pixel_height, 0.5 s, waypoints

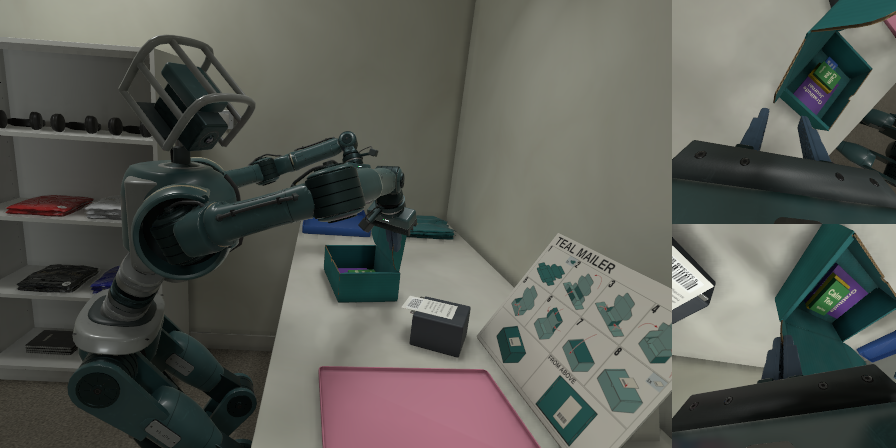R 172 328 1080, 22 87 45, -83 -7 56, 2. L 108 286 1439, 28 84 -46, -77 -9 -63, 41. Base. Camera 502, 2 25 97, 100 -7 0

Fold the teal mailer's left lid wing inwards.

R394244175501500500498 L368206194501507497484 B500500500
